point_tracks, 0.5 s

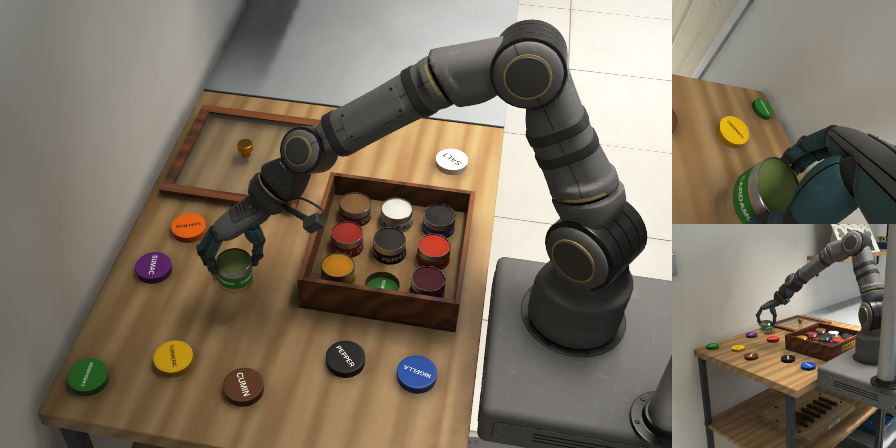R -149 57 1283, -8 71 70, -96 14 -25, 45, tips 13 10 105, 18 69 105, 4 67 105. Base. Camera 1887, -1 -70 -72
0: (233.2, 202.1, 1.199)
1: (254.8, 258.4, 1.291)
2: (210.9, 265.1, 1.275)
3: (0.013, 0.010, 0.105)
4: (0.018, 0.069, 0.105)
5: (0.004, 0.067, 0.105)
base: (0.000, 0.000, 0.000)

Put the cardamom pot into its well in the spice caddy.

0: (330.5, 176.6, 1.192)
1: (340.0, 234.7, 1.284)
2: (308.9, 244.0, 1.265)
3: (0.015, 0.032, 0.101)
4: (0.017, 0.056, 0.103)
5: (0.004, 0.058, 0.103)
